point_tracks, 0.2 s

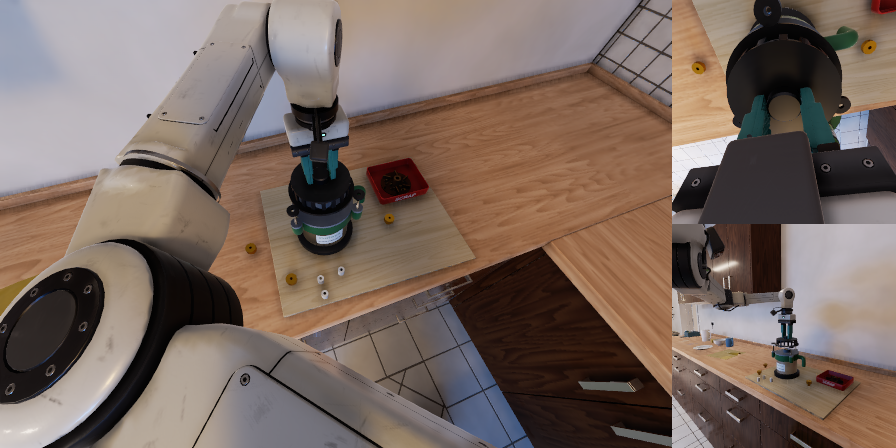R -31 -100 486, 0 52 85, 96 -25 15, 35. Base. Head -14 59. Camera 601, 0 -52 -86
0: (314.7, 117.2, 0.383)
1: (305.4, 174.5, 0.482)
2: (332.6, 168.5, 0.490)
base: (0.000, 0.000, 0.000)
head: (-0.250, 1.026)

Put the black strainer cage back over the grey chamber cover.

0: (315.0, 120.2, 0.388)
1: (314.3, 174.4, 0.489)
2: (324.1, 172.2, 0.492)
head: (-0.248, 1.025)
